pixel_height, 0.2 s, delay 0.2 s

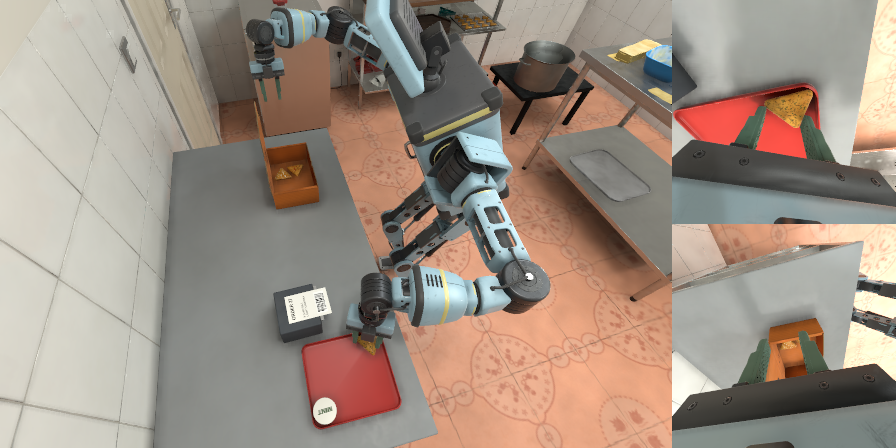R -236 690 1085, 5 98 -21, 97 0 24, 40. L 76 877 266, -4 98 -19, 97 0 -23, 48. Base. Camera 911, 0 81 59, 100 1 0

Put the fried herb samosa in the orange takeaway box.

R271096220 L365341035500500500499 B500500500
